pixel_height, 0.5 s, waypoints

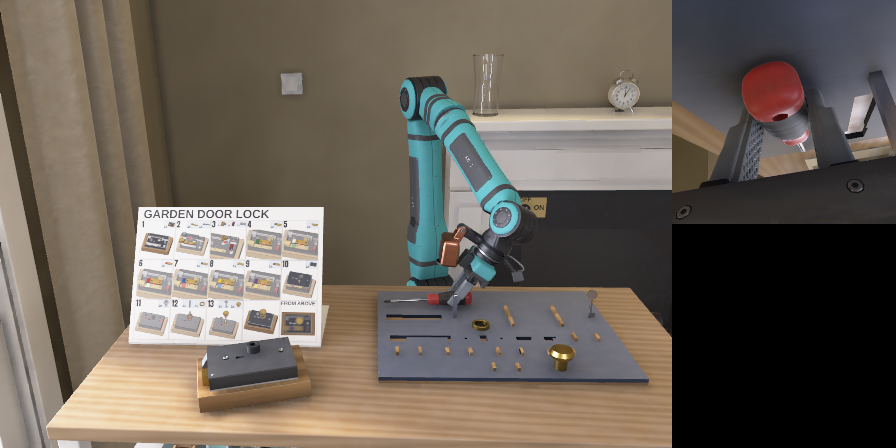R 255 649 1319, -57 82 4, -7 0 -100, 32. Camera 681, -1 33 94, 100 3 0

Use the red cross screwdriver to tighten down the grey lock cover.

R452295035500500499515
